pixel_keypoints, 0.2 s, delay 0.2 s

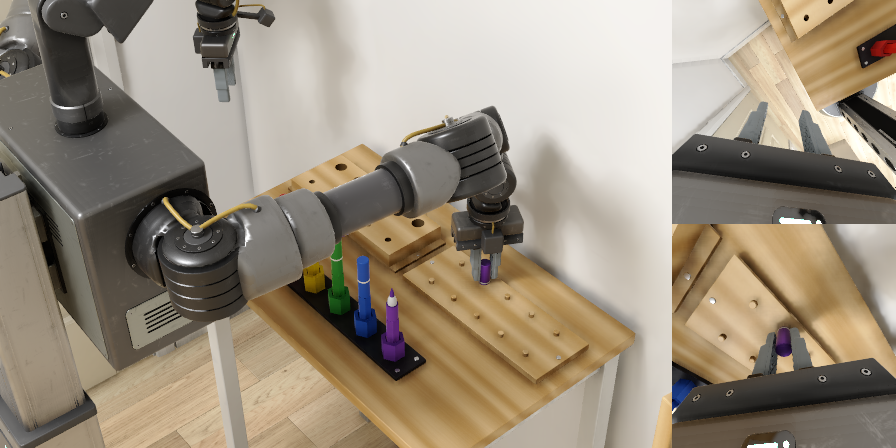R 252 80 1901, 4 77 64, 99 -12 8, 19. L -197 -248 2024, 5 77 64, -11 64 -76, 45. Base. Camera 1316, -5 -77 -64

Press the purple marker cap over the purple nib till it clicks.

R649472492637557493655554492 L383207500 B500500500
